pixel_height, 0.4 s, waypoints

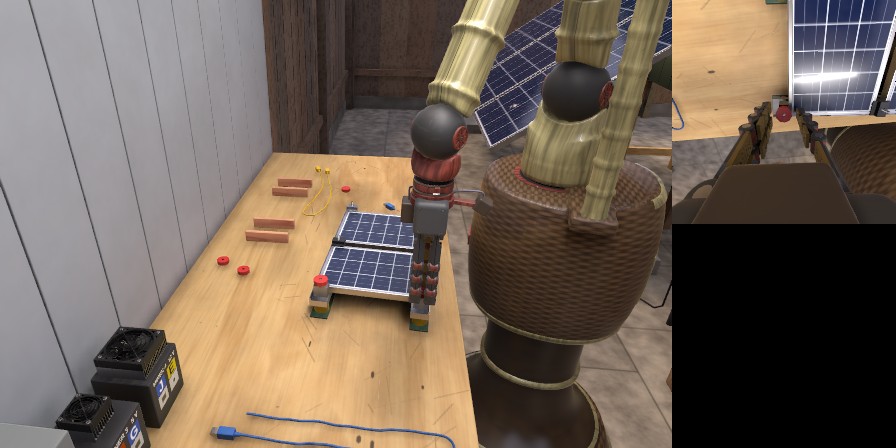R 151 498 697, 0 100 0, 19 0 98, 40. Base. Camera 584, 0 47 88, 100 1 0

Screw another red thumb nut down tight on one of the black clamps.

R420278099500498500500 B500500500
